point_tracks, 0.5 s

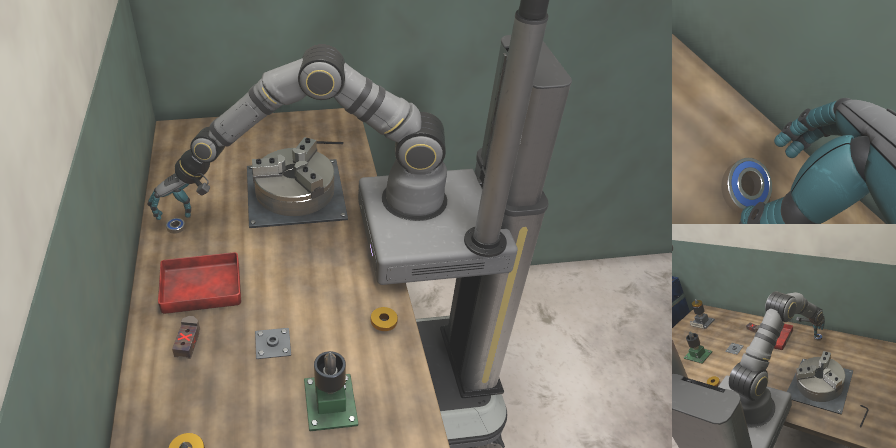R -385 -24 1571, 0 74 67, -100 1 -2, 54, tips 13 6 105, 20 73 105, 6 72 105. Base. Camera 1085, 0 -74 -67
0: (163.2, 172.4, 1.491)
1: (187.8, 212.4, 1.572)
2: (156.3, 212.9, 1.570)
3: (0.013, 0.006, 0.105)
4: (0.020, 0.073, 0.105)
5: (0.006, 0.072, 0.105)
base: (0.000, 0.000, 0.000)

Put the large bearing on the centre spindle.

0: (165.7, 182.9, 1.511)
1: (189.8, 221.9, 1.592)
2: (158.7, 222.3, 1.590)
3: (0.013, 0.005, 0.104)
base: (0.000, 0.000, -0.001)
